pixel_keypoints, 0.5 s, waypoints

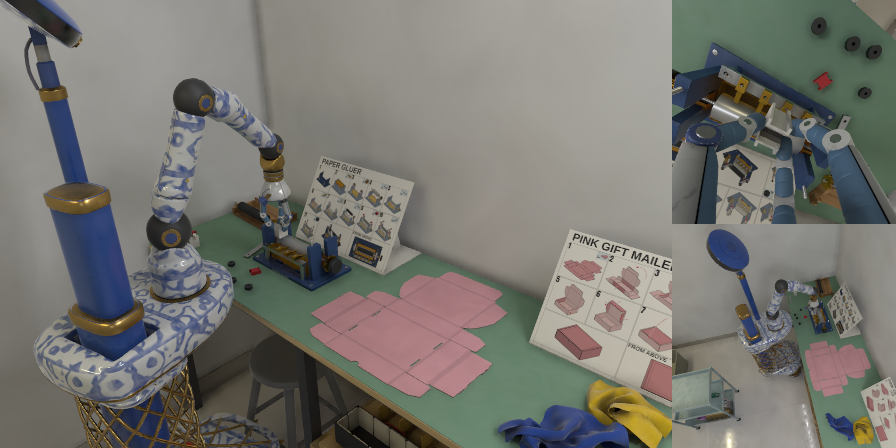R -178 0 1766, 4 90 43, -69 -29 66, 21, tips 0 -30 147, 11 6 148, -11 6 147. Base. Camera 915, -6 -90 -43

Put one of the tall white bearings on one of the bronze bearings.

R476442478482499481476495476t500506498i497496498m503497498 B500500500
